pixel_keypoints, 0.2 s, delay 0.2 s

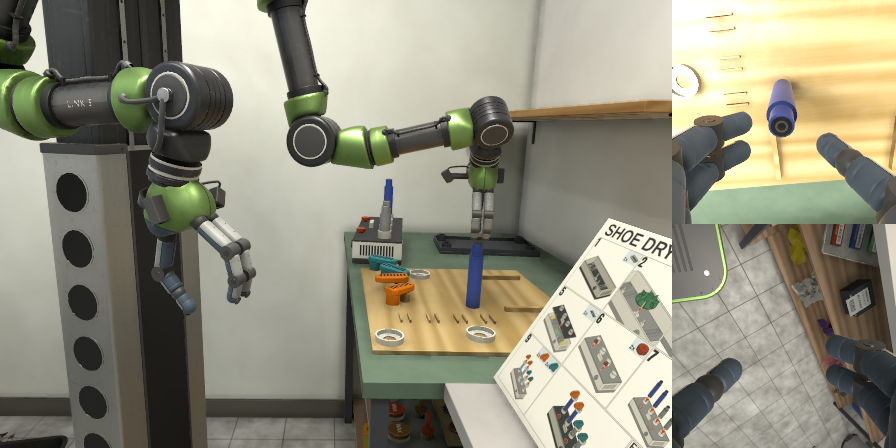R -152 87 575, 34 94 7, 88 -29 -37, 60, tips 0 -39 145, 12 38 146, -12 38 146. L 304 12 1003, -1 98 21, 20 -20 96, 46, tips 0 32 146, 12 -31 146, -12 -31 147. Base. Camera 396, 1 -98 -21

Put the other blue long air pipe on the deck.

R341467500350616501404592498t500500500i500500500m500500500 L644432503639511498641520507t500495500i500505500m500505500 B500500500
